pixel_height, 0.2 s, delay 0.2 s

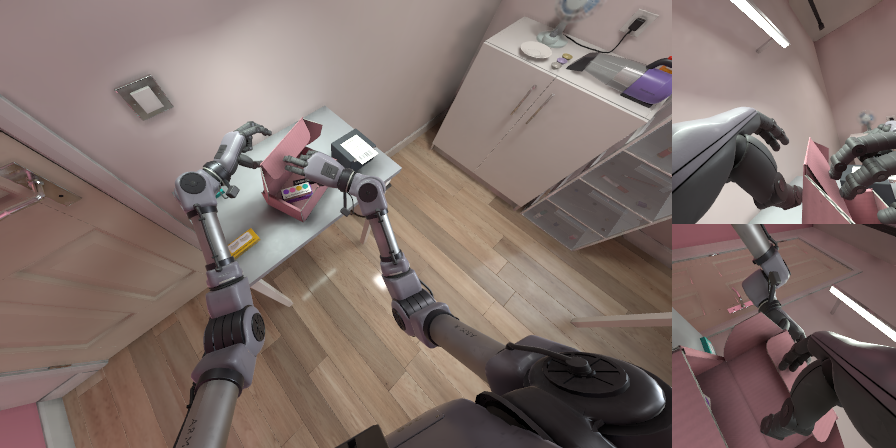R -108 529 427, -65 51 56, -66 -74 -9, 69, tips 15 3 124, 24 82 125, 5 92 125, -11 40 66, -27 38 59. L -194 472 460, 60 57 55, -2 71 -71, 60, tips 14 -10 125, 24 -85 126, 5 -85 125, -11 -40 66, -27 -38 59. Base. Camera 668, 0 90 43, 100 0 0

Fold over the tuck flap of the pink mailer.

R314173142497501501470t500517500i499484500m500483500r500500500l500499500 L253143197500502497515t501508500i500495500m500495500r500499500l500500499 B500500500
